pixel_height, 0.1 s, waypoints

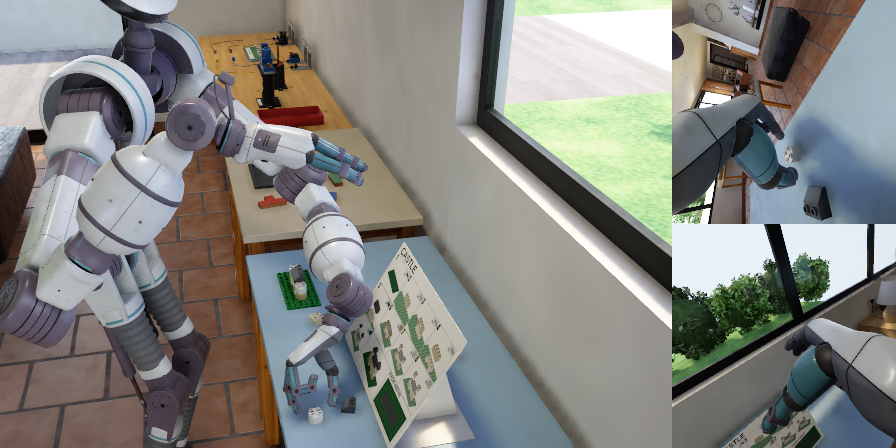R -19 506 1206, 57 61 55, 76 -14 -63, 119, tips 21 -14 152, 30 130 154, 6 130 155. L -53 1098 1258, 16 81 -57, 96 0 27, 37, tips 21 -19 153, 22 -98 154, 8 -54 92. Base. Camera 1135, 0 46 89, 100 0 0

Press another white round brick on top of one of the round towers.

R325164630500500500500t500500500 L314409022501500500482t500488500i501514500m500500500 B499500500
